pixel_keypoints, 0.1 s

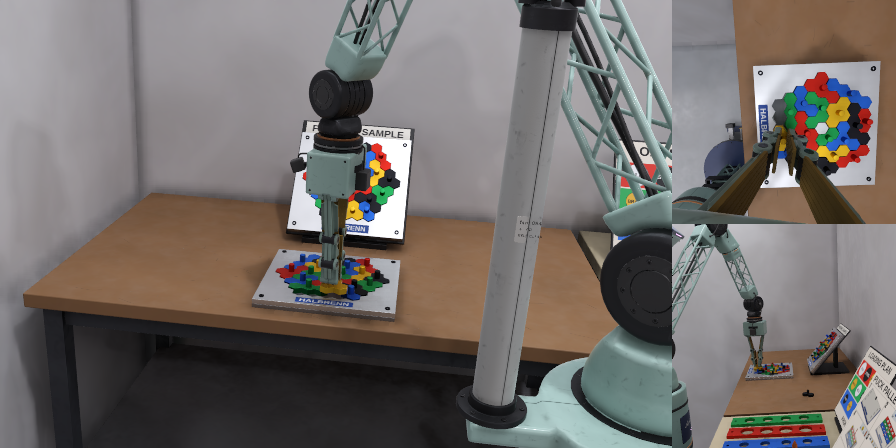R -9 88 1364, -5 94 33, 29 -30 91, 11. Base. Camera 609, 5 -94 -34

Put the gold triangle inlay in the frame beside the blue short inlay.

R498484501493574505496569498
